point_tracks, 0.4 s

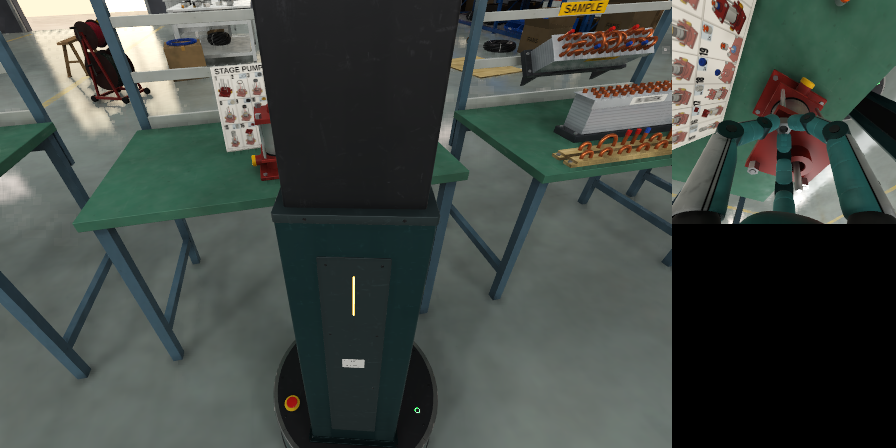R -152 -406 1072, 2 81 59, 19 58 -79, 12, tips 0 -15 152, 12 7 152, -13 7 152. Base. Camera 1328, -3 -79 -62
0: (283.5, 55.8, 1.001)
1: (287.2, 95.5, 1.085)
2: (288.0, 98.3, 1.060)
3: (0.000, -0.015, 0.152)
4: (0.012, 0.007, 0.152)
5: (-0.013, 0.007, 0.152)
base: (0.000, 0.000, 0.000)

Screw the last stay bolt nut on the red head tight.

0: (283.8, 55.8, 1.000)
1: (288.3, 96.1, 1.080)
2: (286.9, 97.9, 1.064)
3: (0.000, -0.006, 0.149)
4: (0.004, 0.002, 0.147)
5: (-0.002, 0.001, 0.147)
